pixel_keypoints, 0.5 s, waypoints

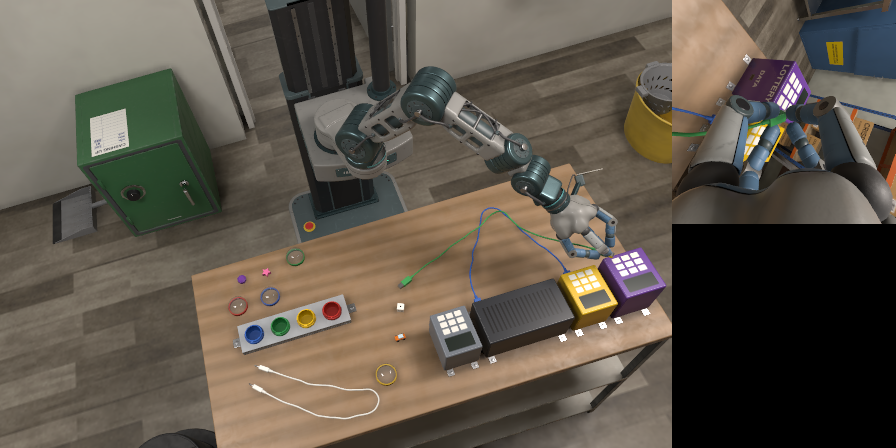R 622 54 1347, 74 62 28, -1 43 -90, 20, tips 0 -21 157, 17 0 155, 0 18 155, -22 0 156. Base. Camera 2186, -12 -52 -84

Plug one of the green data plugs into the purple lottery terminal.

R740498504770540501776550506t500502499i500500500m500500500r503499499 B500500500
